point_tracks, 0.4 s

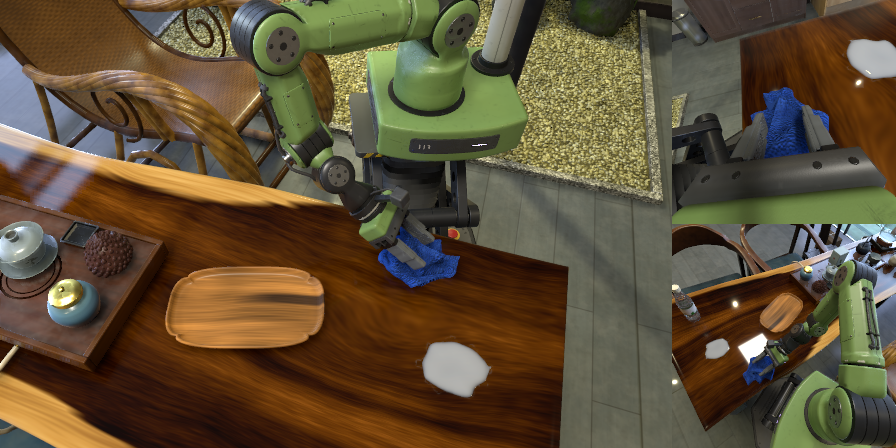R 158 49 927, 73 61 31, -38 74 -56, 50. Camera 809, 0 -60 -80
0: (374.3, 209.8, 0.889)
1: (424.9, 235.1, 0.946)
2: (414.4, 263.9, 0.908)

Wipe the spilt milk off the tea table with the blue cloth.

0: (373.9, 210.9, 0.893)
1: (423.7, 238.0, 0.947)
2: (414.8, 262.6, 0.913)
